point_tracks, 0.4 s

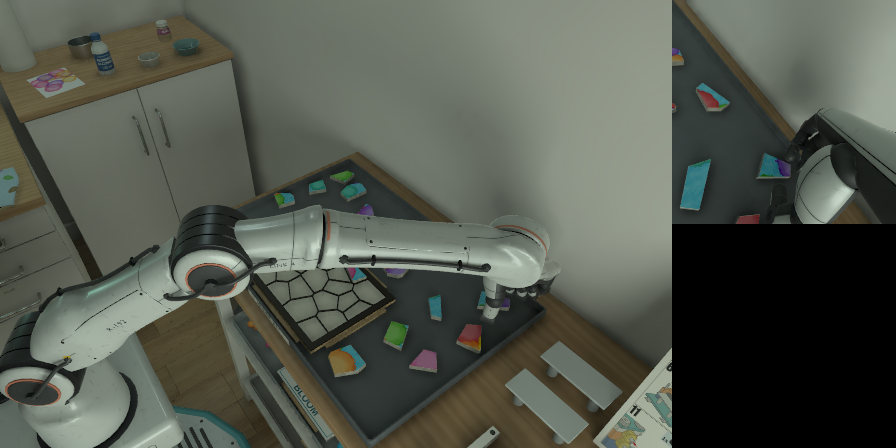R 313 152 968, 2 75 66, 56 -55 62, 24, tips 24 35 155, 24 97 156, 9 62 106, -14 57 94, -31 55 84. Base. Camera 807, -3 -74 -68
0: (509.8, 257.4, 0.889)
1: (492.6, 308.8, 0.955)
2: (500.8, 294.3, 0.982)
3: (0.024, 0.035, 0.155)
4: (0.024, 0.097, 0.156)
5: (0.009, 0.062, 0.106)
6: (-0.014, 0.057, 0.094)
7: (-0.031, 0.055, 0.084)
base: (0.000, 0.000, 0.000)

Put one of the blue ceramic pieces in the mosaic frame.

0: (507.4, 255.6, 0.899)
1: (493.9, 304.9, 0.968)
2: (496.1, 289.8, 0.994)
3: (0.024, 0.038, 0.154)
4: (0.024, 0.094, 0.155)
5: (0.009, 0.062, 0.104)
6: (-0.014, 0.057, 0.092)
7: (-0.030, 0.055, 0.084)
